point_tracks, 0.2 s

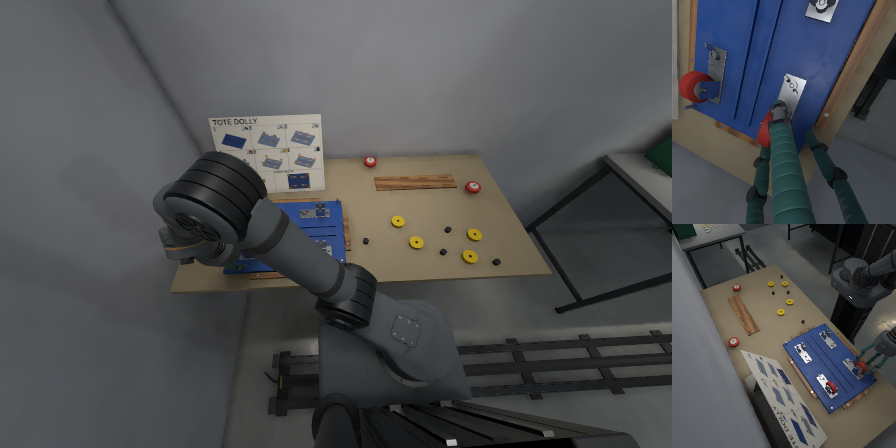R -300 95 733, -1 22 97, 90 43 -9, 69. Base. Camera 734, 0 -56 -83
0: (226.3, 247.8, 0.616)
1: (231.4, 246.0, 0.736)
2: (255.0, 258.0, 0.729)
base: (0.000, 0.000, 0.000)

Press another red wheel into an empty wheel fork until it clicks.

0: (228.6, 250.3, 0.628)
1: (234.4, 248.7, 0.748)
2: (255.1, 259.4, 0.742)
